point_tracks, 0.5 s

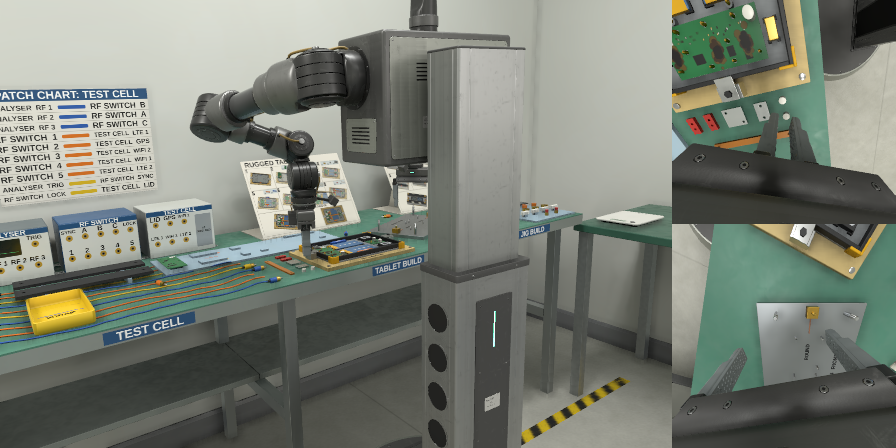R 263 -71 1772, 4 98 22, -94 -4 33, 110. L -81 74 1448, 4 98 22, 13 21 -97, 17. Base. Camera 434, -4 -98 -21
0: (412.7, 166.7, 1.746)
1: (432.2, 202.6, 1.751)
2: (394.0, 201.7, 1.794)
10: (303.2, 206.9, 1.422)
11: (306.1, 251.4, 1.430)
12: (305.1, 247.9, 1.465)
base: (0.000, 0.000, 0.000)

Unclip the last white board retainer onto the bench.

0: (412.8, 166.7, 1.747)
1: (432.3, 202.6, 1.751)
2: (394.2, 201.8, 1.794)
10: (334.0, 197.8, 1.483)
11: (332.1, 240.4, 1.494)
12: (339.2, 237.5, 1.524)
base: (0.000, 0.000, 0.001)
